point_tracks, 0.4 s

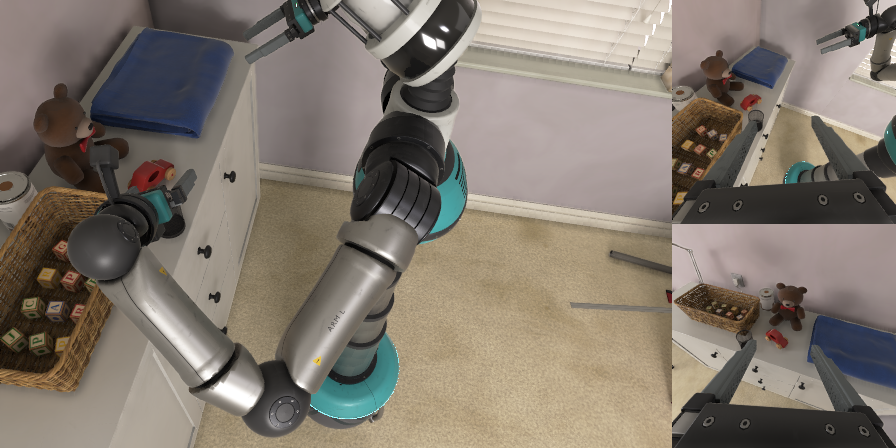R -181 -377 977, -87 40 29, -17 -78 60, 80. L -264 -59 701, -8 -37 93, 96 -29 -3, 80. Camera 1199, 10 -60 -79
0: (297.6, 14.3, 0.943)
1: (251.0, 57.9, 0.947)
2: (248.3, 31.9, 1.007)
10: (136.1, 211.1, 0.589)
11: (192.3, 174.6, 0.699)
12: (129.8, 193.6, 0.702)

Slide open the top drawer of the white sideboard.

0: (296.8, 34.3, 0.978)
1: (251.8, 76.3, 0.982)
2: (249.2, 50.2, 1.042)
10: (143.8, 231.3, 0.625)
11: (196.2, 193.4, 0.734)
12: (136.7, 211.5, 0.737)
